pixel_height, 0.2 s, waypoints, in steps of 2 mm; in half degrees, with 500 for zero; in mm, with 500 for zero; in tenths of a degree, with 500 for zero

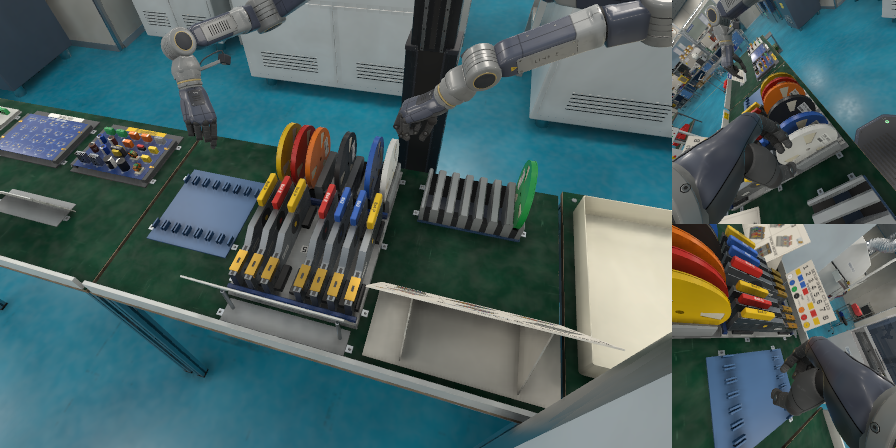R -384 703 813, -16 98 -8, 46 0 -89, 16, tips 15 25 124, 15 68 125, 6 43 74, -10 40 66, -21 39 59. L 150 674 759, -1 100 0, 96 1 -29, 20, tips 15 -29 124, 24 -64 125, 6 -64 125, -10 -40 66, -21 -39 60. Base. Camera 1716, -5 80 59, 100 7 0

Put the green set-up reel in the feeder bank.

R209139506500500500499t500500500i500499500m500500500r500500499l500500500 L435137521500500499501t500500500i500500500m500500500r500500500l500500500 B500500500
